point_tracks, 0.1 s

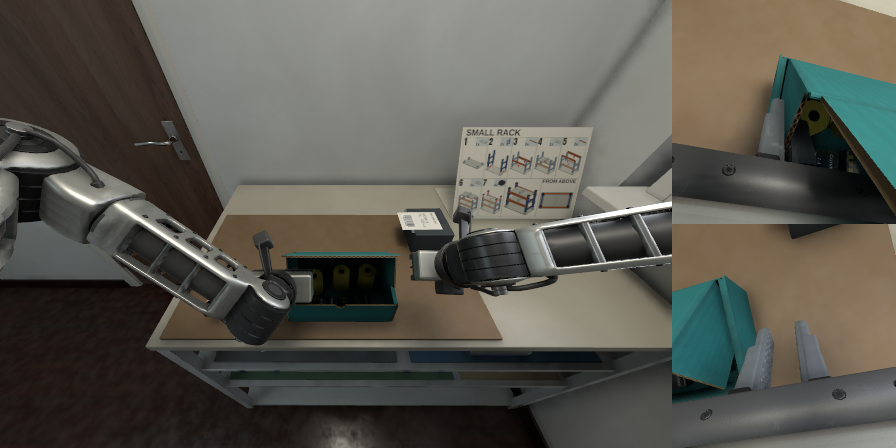R 189 101 474, 1 28 96, 100 3 -1, 22. L -97 106 491, 0 -2 100, 100 -1 0, 3. Base. Head 0 43. Camera 531, 0 -73 -68
0: (452.7, 264.6, 0.359)
1: (414.5, 270.3, 0.474)
2: (434.6, 271.0, 0.473)
10: (276.6, 288.2, 0.371)
11: (296.1, 271.3, 0.491)
12: (285.8, 271.4, 0.491)
base: (0.000, 0.000, 0.000)
head: (0.001, 0.752)

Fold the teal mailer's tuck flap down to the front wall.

0: (452.5, 236.2, 0.369)
1: (413.6, 251.7, 0.482)
2: (437.2, 252.8, 0.481)
10: (276.7, 288.6, 0.372)
11: (296.5, 272.4, 0.492)
12: (285.4, 272.4, 0.492)
